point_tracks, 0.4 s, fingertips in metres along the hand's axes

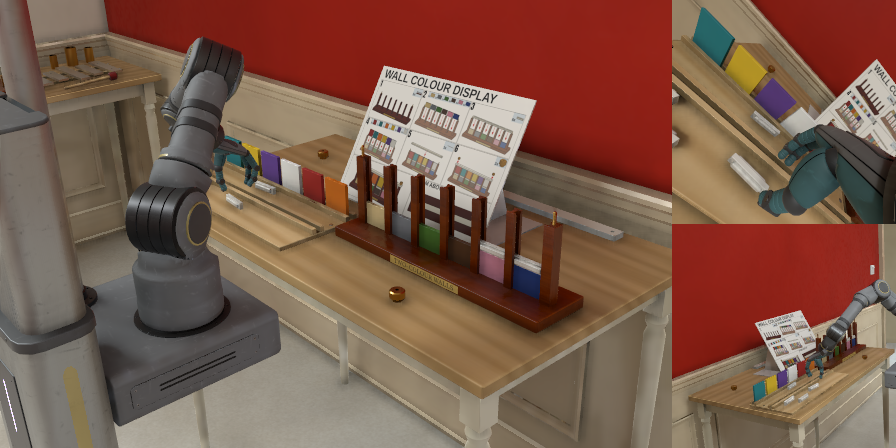R -213 -87 1722, 4 91 41, 84 -25 47, 43, tips 13 11 104, 17 67 105, 3 67 105. Base. Camera 1461, -5 -91 -41
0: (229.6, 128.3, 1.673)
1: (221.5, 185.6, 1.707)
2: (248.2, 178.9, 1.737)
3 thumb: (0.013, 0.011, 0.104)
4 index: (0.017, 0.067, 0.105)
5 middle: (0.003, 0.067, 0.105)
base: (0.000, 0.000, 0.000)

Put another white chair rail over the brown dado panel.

0: (224.4, 136.5, 1.692)
1: (218.2, 192.7, 1.727)
2: (241.5, 186.7, 1.754)
3 thumb: (0.013, 0.018, 0.105)
4 index: (0.017, 0.062, 0.105)
5 middle: (0.003, 0.063, 0.105)
